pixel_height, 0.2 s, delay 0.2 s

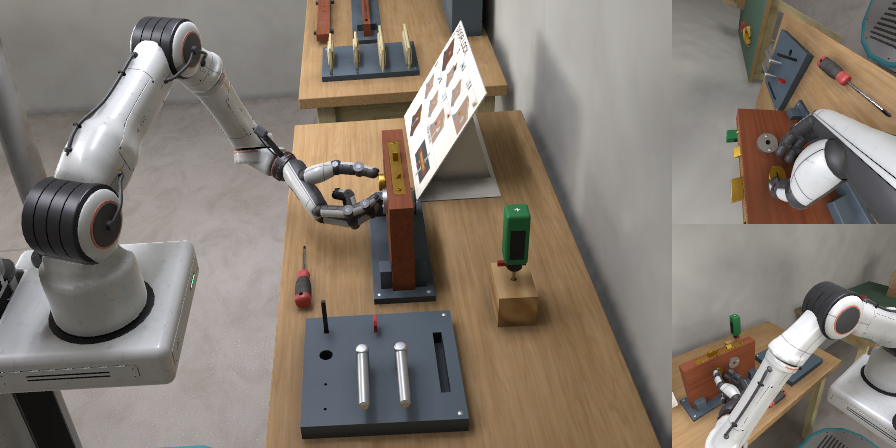R 4 875 1369, 98 -14 -10, 1 61 -79, 38, tips 21 37 177, 33 96 178, 9 96 178, -14 57 93, -30 56 84. Base. Camera 1021, -4 57 82, 100 8 0

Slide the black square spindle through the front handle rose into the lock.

R362187145500500500499t500500500i500501500m500500500r500500501l500500501 B500500500
